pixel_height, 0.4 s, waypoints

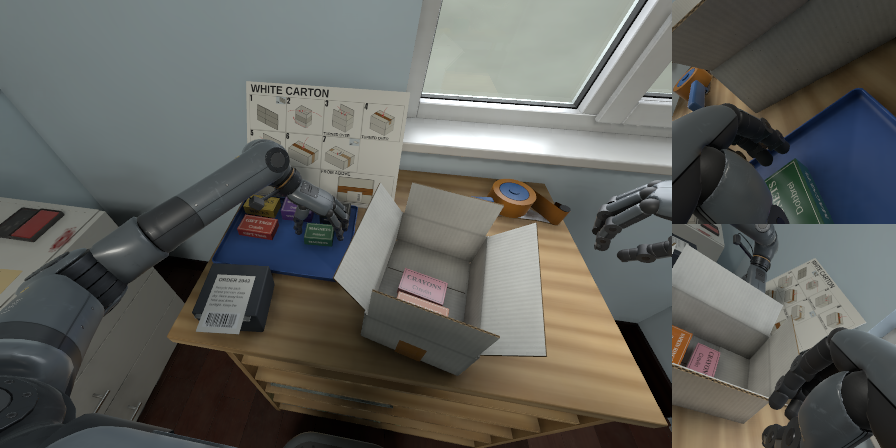R 400 318 244, -13 98 13, -73 -18 66, 14, tips 17 32 123, 25 61 125, 6 62 124, -14 62 121. L -39 521 447, 4 100 -1, -99 4 11, 87, tips 17 5 123, 28 -98 125, 6 -98 125, -17 -98 121. Base. Camera 561, 0 74 67, 100 0 0

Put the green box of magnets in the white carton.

R617245242500500500501t499499501i500500500m500500501r500500500 L319235021499501500501t500501501i500500500m500500500r500499500 B500500500
